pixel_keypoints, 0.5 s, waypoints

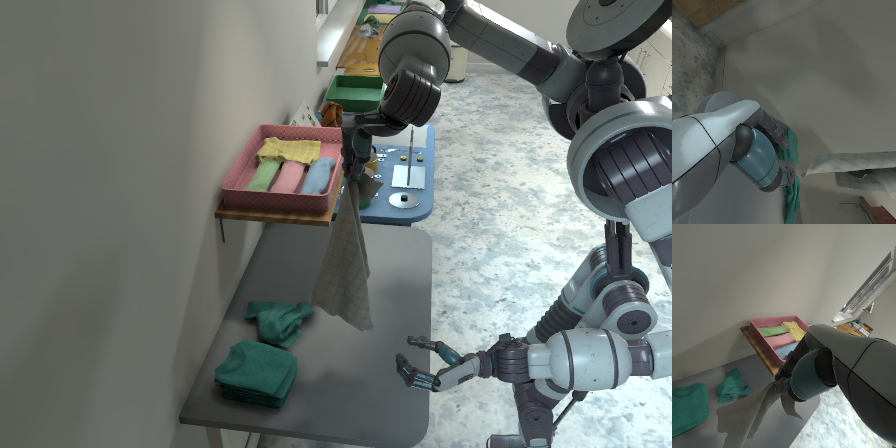R 37 -112 1222, -13 80 59, -42 -58 69, 0, tips 21 49 154, 30 64 155, 6 61 153. L 176 308 1384, -84 -42 35, 54 -70 45, 33, tips 21 -31 153, 30 -85 155, 6 -85 155. Base. Camera 1892, -1 -83 -56

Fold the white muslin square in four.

R525345500518424500514417500t504534485i499475488m500492495 L616725500576676499567699501t500499500i500501500m500500500 B500500500
